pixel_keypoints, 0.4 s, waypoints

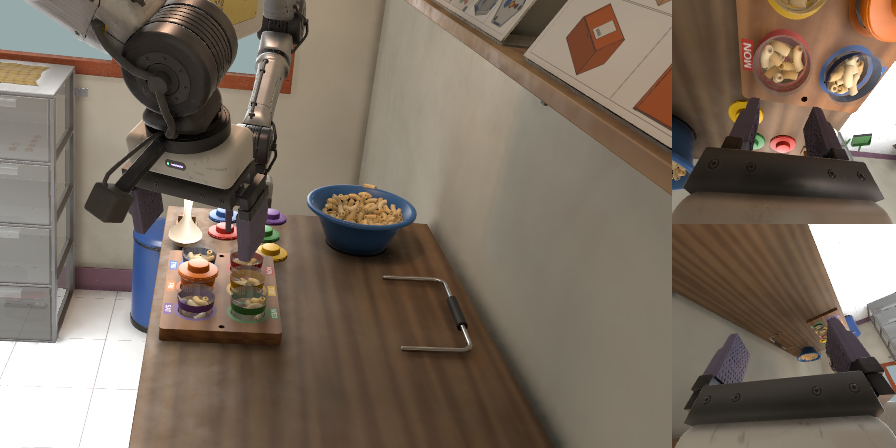R -126 1 736, -3 76 65, -94 -24 24, 94. L -187 1 1643, -13 91 38, -98 -7 -16, 55. Base. Camera 775, 13 -91 -39

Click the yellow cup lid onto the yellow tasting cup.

R352332502420523499308479500 L439406551416483550451486550 B500500500
